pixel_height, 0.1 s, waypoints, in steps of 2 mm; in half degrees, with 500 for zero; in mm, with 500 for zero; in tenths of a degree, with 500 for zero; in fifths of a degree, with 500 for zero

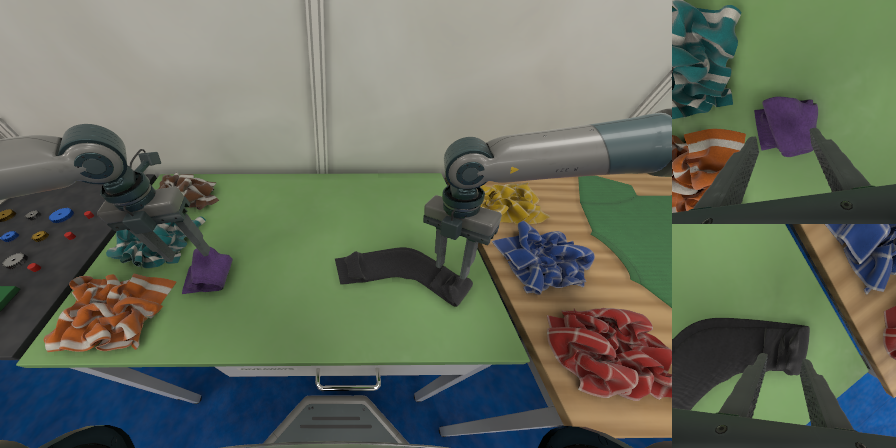R 270 495 310, 18 97 -18, 69 -26 -68, 45. L -341 466 331, 8 100 1, 99 -8 14, 70. Base. Head 0 48. Camera 1371, 0 75 67, 100 0 0

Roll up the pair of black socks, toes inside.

R460272436511500511500 L186251453500500500500 B499499500 E501500
